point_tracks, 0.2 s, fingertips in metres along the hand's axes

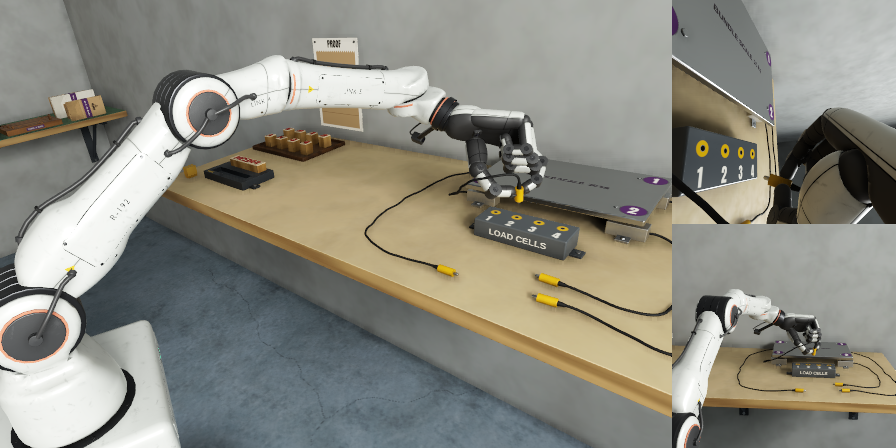R 338 -52 835, 29 93 -25, 95 -30 -1, 0, tips 25 51 154, 26 80 156, 9 64 89, -14 61 79, -31 60 72. Camera 475, -9 -89 -45
0: (496.0, 136.7, 0.864)
1: (515.5, 196.3, 0.835)
2: (526.0, 192.9, 0.834)
3 thumb: (0.025, 0.051, 0.154)
4 index: (0.026, 0.080, 0.156)
5 middle: (0.009, 0.064, 0.089)
6 ring: (-0.014, 0.061, 0.079)
7 little: (-0.031, 0.060, 0.072)

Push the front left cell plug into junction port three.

0: (501.3, 142.0, 0.886)
1: (532.2, 194.6, 0.842)
2: (540.8, 191.2, 0.848)
3 thumb: (0.027, 0.064, 0.148)
4 index: (0.028, 0.068, 0.149)
5 middle: (0.009, 0.063, 0.089)
6 ring: (-0.014, 0.060, 0.079)
